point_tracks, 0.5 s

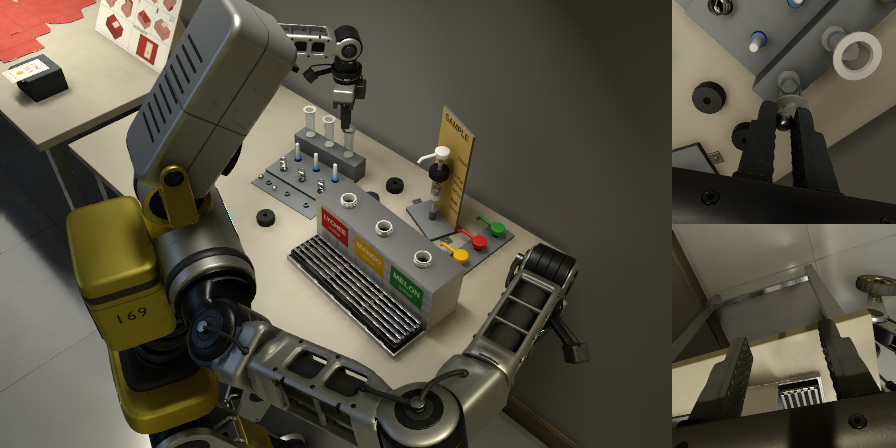R 275 208 938, 0 70 71, -76 47 -45, 50. L 24 -250 1480, 0 70 72, 15 -71 69, 13. Base. Camera 1062, 0 -70 -72
0: (530.9, 311.6, 0.852)
1: (527.0, 345.3, 0.954)
2: (498.8, 370.9, 0.922)
10: (345.5, 77.5, 1.393)
11: (345.8, 116.4, 1.491)
12: (343.9, 124.3, 1.468)
base: (0.000, 0.000, 0.000)

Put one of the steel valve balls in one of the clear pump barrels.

0: (530.8, 311.5, 0.852)
1: (526.9, 345.3, 0.954)
2: (498.7, 370.9, 0.922)
10: (347.5, 77.5, 1.401)
11: (347.7, 116.4, 1.497)
12: (345.7, 123.6, 1.477)
